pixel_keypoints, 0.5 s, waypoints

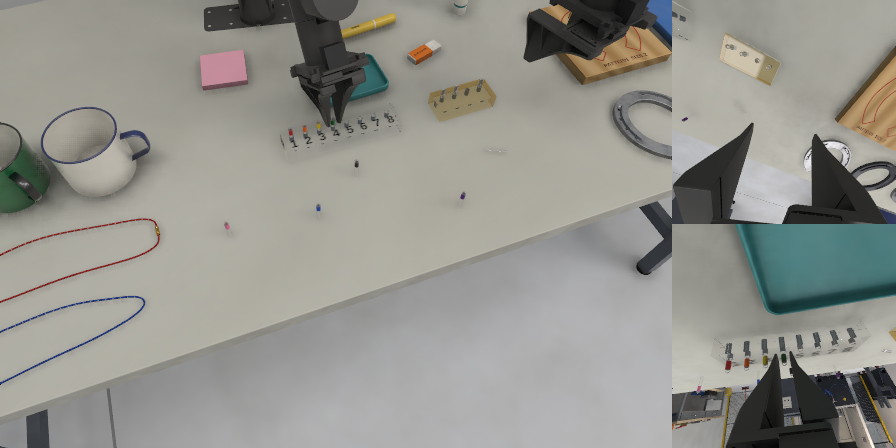R -6 -161 759, 24 86 45, 91 -36 20, 15. L 299 -254 705, 2 56 83, 82 -48 31, 75. Camera 607, -1 -51 -86

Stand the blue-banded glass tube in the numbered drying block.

R476199457481333463508320463 L742121501732212501686249502
